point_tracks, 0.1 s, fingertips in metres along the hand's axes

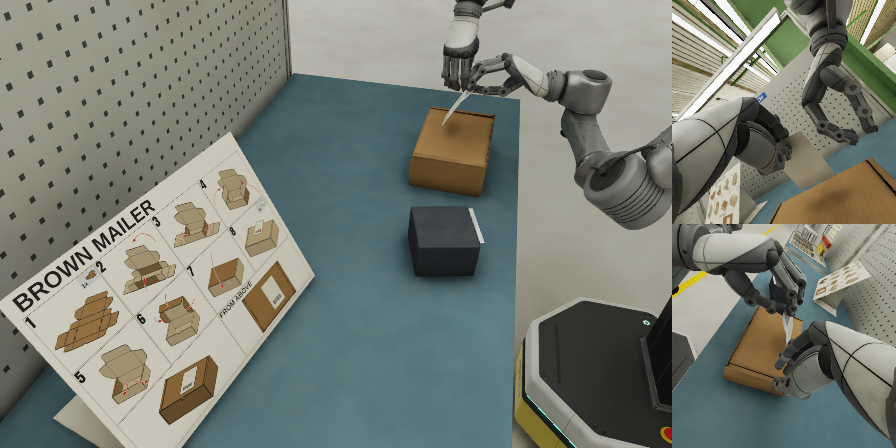R 308 -341 1265, 11 76 64, -47 61 -64, 11, tips 16 37 134, 25 65 135, 7 64 136, -11 65 131. L 307 -299 1159, -82 33 47, 54 72 43, 0, tips 19 -50 128, 24 -62 133, 6 -66 133, -12 -68 131. Base. Camera 1540, 0 -77 -63
0: (464.6, 32.7, 1.188)
1: (464.2, 79.2, 1.275)
2: (460.2, 84.8, 1.255)
3 thumb: (0.016, 0.037, 0.134)
4 index: (0.025, 0.065, 0.135)
5 middle: (0.007, 0.064, 0.136)
6 ring: (-0.011, 0.065, 0.131)
10: (527.4, 62.1, 1.103)
11: (475.6, 91.7, 1.163)
12: (471.7, 84.1, 1.154)
13 thumb: (0.019, -0.050, 0.128)
14 index: (0.024, -0.062, 0.133)
15 middle: (0.006, -0.066, 0.133)
16 ring: (-0.012, -0.068, 0.131)
base: (0.000, 0.000, 0.000)

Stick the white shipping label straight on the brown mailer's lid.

0: (464.5, 32.8, 1.188)
1: (464.2, 79.2, 1.275)
2: (460.2, 84.8, 1.255)
4 index: (0.025, 0.064, 0.135)
5 middle: (0.007, 0.065, 0.135)
10: (527.1, 62.0, 1.103)
11: (475.4, 91.7, 1.164)
12: (471.5, 83.8, 1.155)
13 thumb: (0.017, -0.045, 0.131)
14 index: (0.024, -0.062, 0.134)
15 middle: (0.006, -0.066, 0.135)
16 ring: (-0.012, -0.064, 0.131)
